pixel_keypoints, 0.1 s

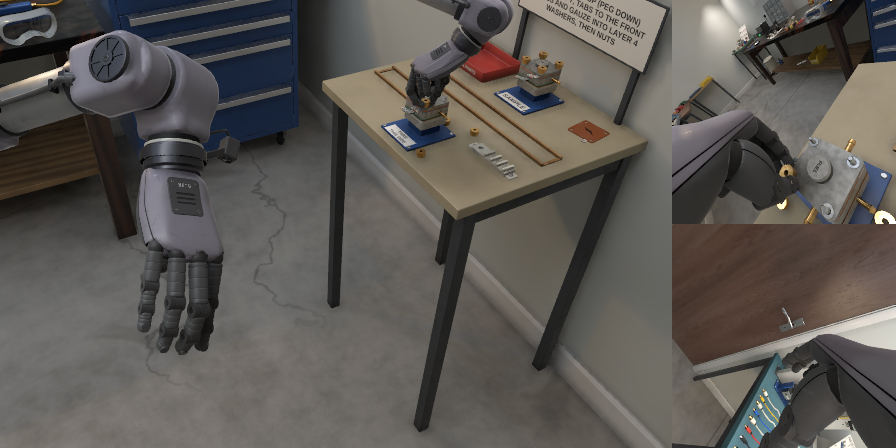R -172 85 660, -38 87 31, 56 49 -67, 96, tips 15 -12 123, 26 105 124, 5 106 125, -16 106 122, -40 102 103. L 192 -265 1356, -3 75 66, 100 -3 7, 10, tips 17 -34 124, 22 -60 125, 5 -58 125, -12 -43 56, -28 -40 51. Base. Camera 797, 3 -75 -66

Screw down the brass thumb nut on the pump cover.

R371468500t500500500 L597234499593311500584312500t500501500i500499500m500501500r500500500l500501500 B500500500
